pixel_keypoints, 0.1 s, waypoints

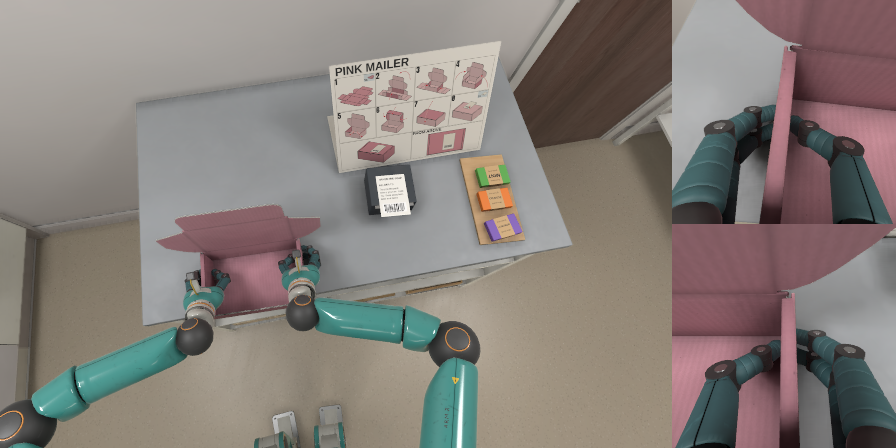R -96 78 988, -12 -44 89, 98 -19 4, 3, tips 0 -8 142, 12 13 146, -12 12 145. L -321 128 973, -16 -42 89, 97 -21 8, 6, tips 0 11 143, 12 -12 145, -12 -13 146. Base. Camera 1852, 1 -31 -95

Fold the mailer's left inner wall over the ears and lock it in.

R466585512459547509465544509t500518489i500481491m500481491 L368616523378573518371575519t500498500i500503500m500504499 B500500500
